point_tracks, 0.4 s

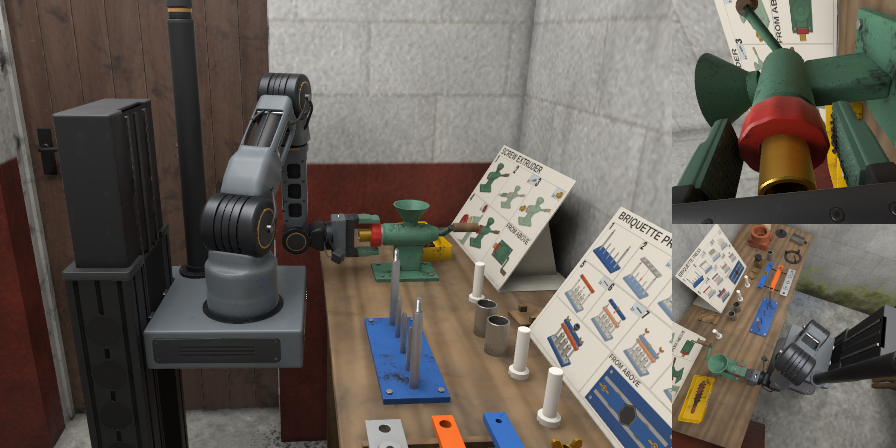R 92 27 1352, 100 -1 6, 0 96 29, 69. Base. Camera 1366, 1 -95 -32
0: (323.5, 234.8, 1.344)
1: (373.3, 216.4, 1.339)
2: (372.4, 251.2, 1.365)
base: (0.000, 0.000, 0.000)

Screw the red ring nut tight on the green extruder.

0: (323.5, 234.4, 1.344)
1: (372.6, 223.6, 1.352)
2: (373.0, 243.8, 1.351)
